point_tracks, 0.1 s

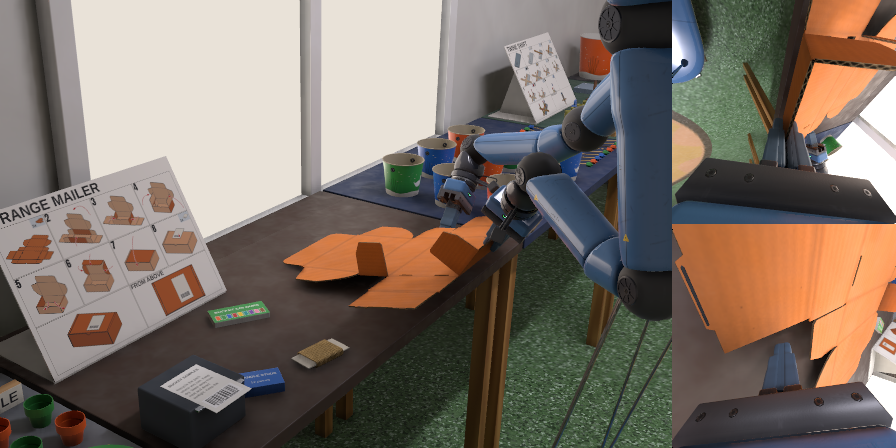R 256 23 1911, -37 90 -21, -43 -37 -83, 0. L 306 33 1573, -18 53 83, -71 -65 26, 7. Base. Camera 1513, 1 -93 -37
0: (460.6, 187.1, 1.936)
1: (444.7, 234.2, 1.919)
2: (442.0, 231.2, 1.903)
10: (515.5, 206.1, 1.474)
11: (487.7, 235.6, 1.576)
12: (498.2, 244.7, 1.569)
base: (0.000, 0.000, 0.000)

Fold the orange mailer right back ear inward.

0: (457.3, 189.4, 1.924)
1: (441.3, 236.8, 1.908)
2: (438.6, 233.8, 1.891)
10: (516.9, 210.8, 1.474)
11: (489.4, 239.8, 1.577)
12: (497.1, 246.8, 1.572)
